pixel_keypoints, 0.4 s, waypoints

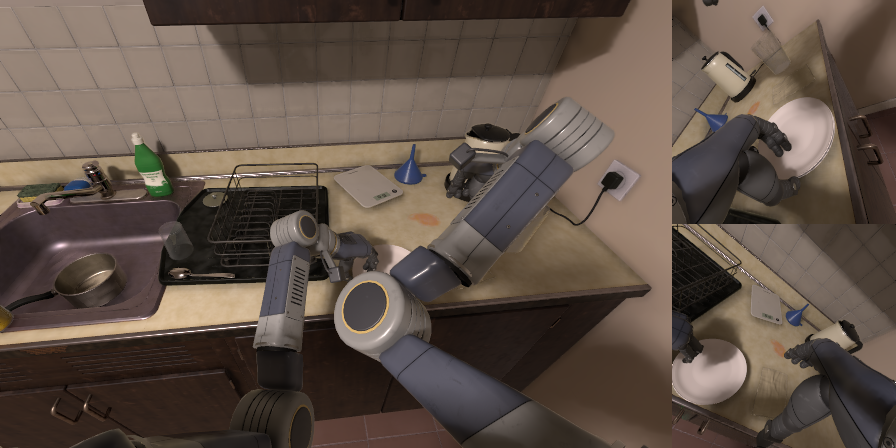R 243 -24 574, 0 74 67, -6 -67 74, 96, tips 15 -12 123, 21 106 124, 4 106 125, -13 107 122, -28 104 102. L 54 117 722, 12 69 72, -87 42 -26, 35, tips 15 -22 124, 24 -72 125, 6 -72 125, -10 -40 67, -22 -39 60. Camera 1558, 0 -74 -67

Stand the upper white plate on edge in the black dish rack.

R647396499638511500615452500 L524541556514595543534580549t500500500i500501500m500500500r500500499l501500500
